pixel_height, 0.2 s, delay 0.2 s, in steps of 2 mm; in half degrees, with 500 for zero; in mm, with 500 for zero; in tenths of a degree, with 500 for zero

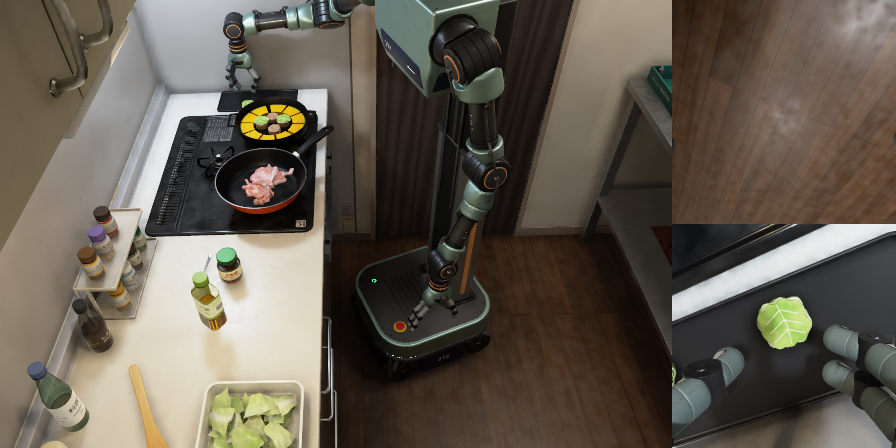R -377 1134 1803, -1 100 1, -94 -1 34, 46, tips 0 -33 145, 12 31 147, -12 31 147. L 232 1508 1046, -6 99 -12, 94 9 33, 126, tips 0 75 145, 12 -74 147, -12 -74 147. Base. Camera 2063, -3 72 70, 100 5 0

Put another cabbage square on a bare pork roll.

R244088462500500500501t500500500i500500500m500500500 L432319277500500500500 B500500500
